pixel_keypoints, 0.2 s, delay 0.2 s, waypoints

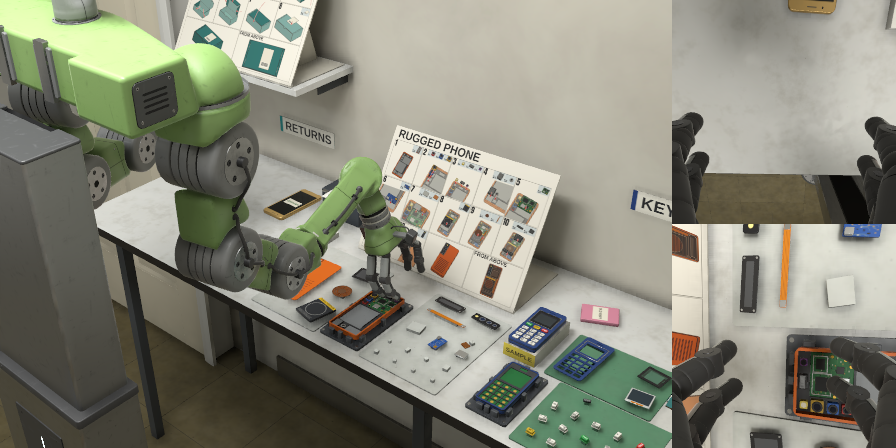R 137 116 1800, 36 81 46, -60 58 -55, 75, tips 18 -46 146, 18 46 147, -18 45 147, -18 -45 147. L -287 -121 2035, 3 86 50, 75 31 -59, 126, tips 18 74 147, 18 -74 147, -18 -74 147, -18 74 147. Base. Camera 1077, -3 -86 -50

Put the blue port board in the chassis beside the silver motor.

R551515494579578483556600498t500516484i500482484m500483484r500518484 L373353500399435500359410500 B500500500
